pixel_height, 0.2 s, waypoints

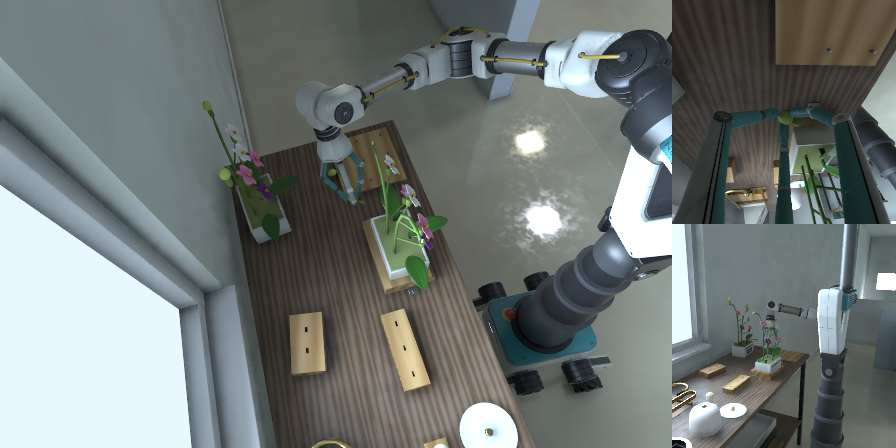R -62 995 605, 19 94 -30, 95 -25 -20, 17, tips 0 -14 199, 13 9 199, -13 8 199. Base. Camera 1079, -9 88 47, 99 10 0

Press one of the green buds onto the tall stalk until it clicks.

R347199130501548477485t500514495i481487492m518491493 B500500500
